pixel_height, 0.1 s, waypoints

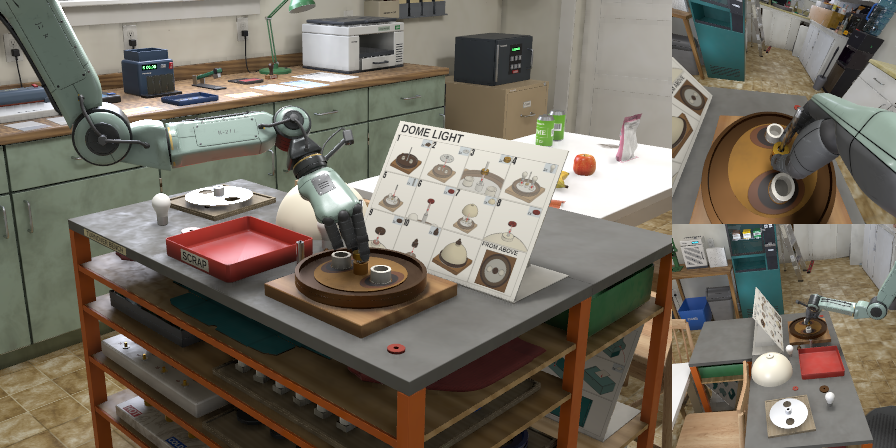R 39 512 1392, 32 94 10, 28 0 -96, 11, tips 20 35 149, 21 77 150, 9 52 77, -14 50 69. Base. Camera 606, 0 31 95, 100 1 0

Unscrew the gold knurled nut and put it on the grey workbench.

R359249095500446499489t501514496i502489497m500503499r500501498 B500500500
